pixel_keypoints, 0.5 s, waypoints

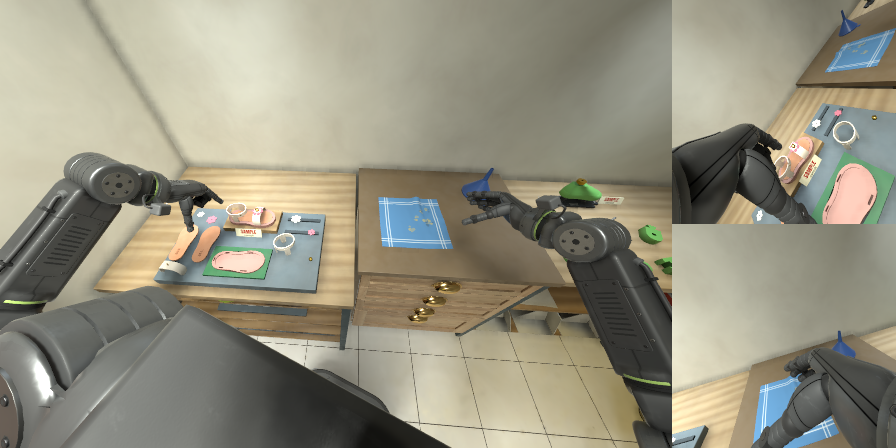R 313 -38 526, -75 6 65, 46 -66 59, 81, tips 13 -10 103, 18 89 104, 3 90 105, -11 90 102, -24 88 86. L -315 -26 544, 0 63 77, -41 71 -58, 60, tips 13 11 103, 13 -88 104, 5 -37 63, -9 -33 57, -18 -33 53. Base. Camera 666, 0 -63 -78

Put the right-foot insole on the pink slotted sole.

R699465500 L298404494334472538342436509t500500500i500499500m500500500r501500498l501500498 B500500500
